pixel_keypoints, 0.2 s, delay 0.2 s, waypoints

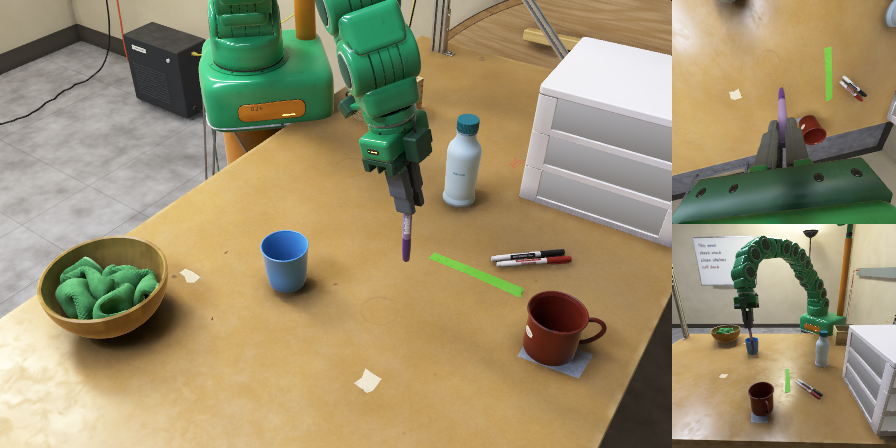R 103 -33 953, 24 80 54, 62 -56 55, 12. Camera 1568, -1 -78 -63

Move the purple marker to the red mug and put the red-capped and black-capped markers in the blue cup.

R616388508657497483661484479
